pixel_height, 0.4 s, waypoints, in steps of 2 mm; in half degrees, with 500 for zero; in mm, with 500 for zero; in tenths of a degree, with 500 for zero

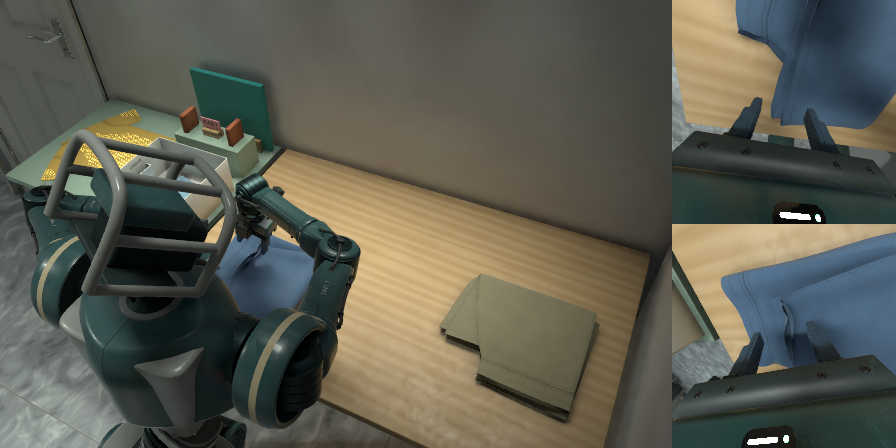R -282 1089 1078, -17 97 16, 86 22 -46, 60. L -382 1088 933, 8 100 2, 88 -6 -47, 59. Base. Camera 1958, -4 69 72, 100 6 0

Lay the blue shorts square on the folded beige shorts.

R259229459509501491500 L212278459516499505500 B500500500
